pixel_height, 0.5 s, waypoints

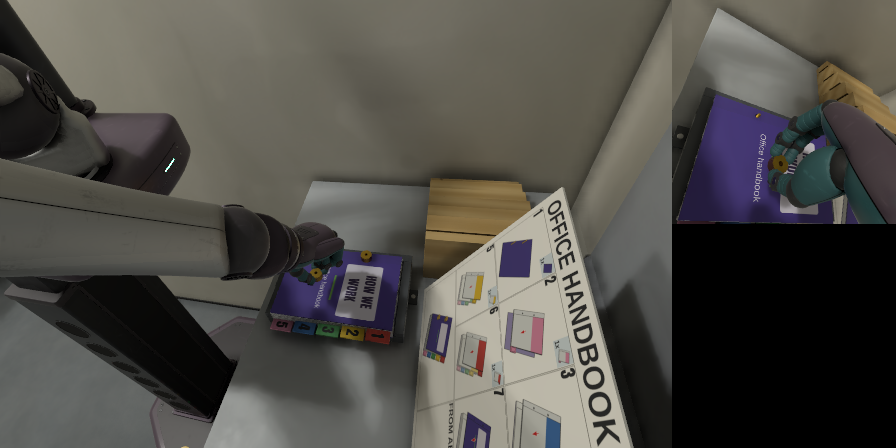R -100 483 352, 0 100 0, 52 0 85, 12, tips 15 34 124, 24 60 125, 6 61 125, -10 43 56, -22 41 51. Base. Camera 586, -10 72 68, 99 13 0

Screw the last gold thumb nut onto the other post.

R319237100501476500488t501513496i499495498m500494497r500500500l500500500 B500500500
